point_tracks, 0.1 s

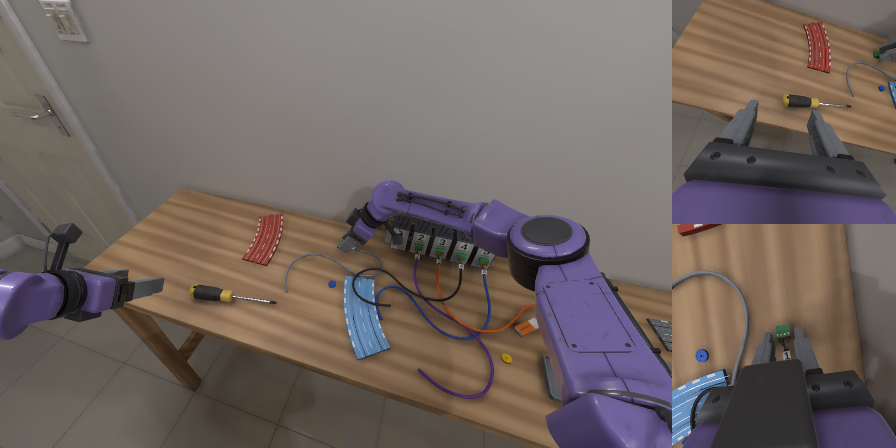R 29 53 831, -48 54 69, 30 -64 71, 30. L -378 109 556, 16 6 98, 97 15 -17, 70. Base. Camera 1416, 0 -74 -67
0: (368.7, 218.3, 0.749)
1: (342.8, 247.7, 0.814)
2: (347.6, 235.8, 0.849)
10: (71.3, 290.4, 0.438)
11: (158.0, 284.6, 0.549)
12: (117.4, 275.8, 0.564)
base: (0.000, 0.000, 0.000)

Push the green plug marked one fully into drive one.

0: (368.3, 218.9, 0.749)
1: (342.4, 248.2, 0.815)
2: (347.3, 236.3, 0.850)
10: (71.0, 290.6, 0.438)
11: (157.9, 284.7, 0.548)
12: (117.2, 275.9, 0.563)
